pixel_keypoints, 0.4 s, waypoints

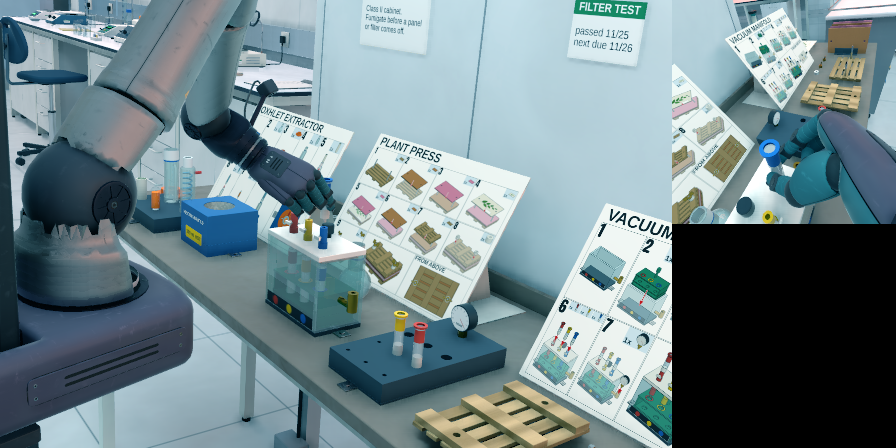R -21 -32 1270, 47 57 67, 68 26 -69, 3, tips 18 33 125, 18 57 126, 6 45 62, -10 43 56, -22 42 51. Base. Camera 1340, 7 -95 -29

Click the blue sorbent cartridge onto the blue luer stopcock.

R454408493484471496491477500t502518494i501483493m500499501r500500500l500500500 B500500500
